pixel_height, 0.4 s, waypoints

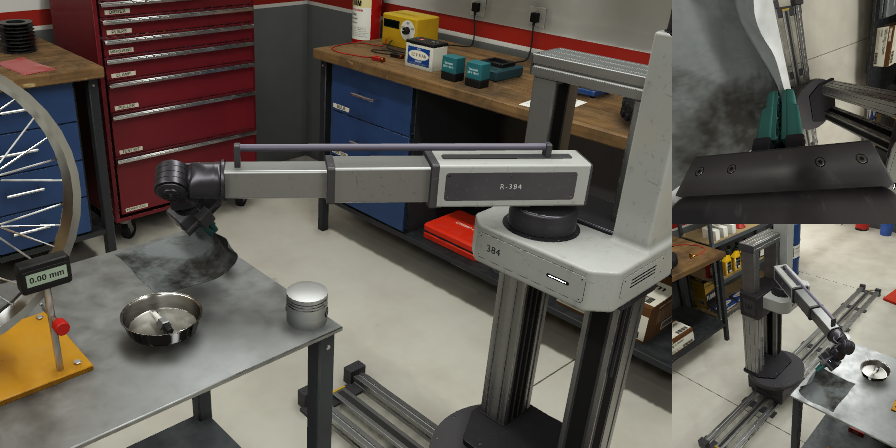R -264 693 1443, 26 80 54, 66 -55 50, 2. Base. Camera 775, 1 43 90, 100 -3 0

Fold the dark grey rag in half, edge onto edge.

R182228094502500497498 B500500500
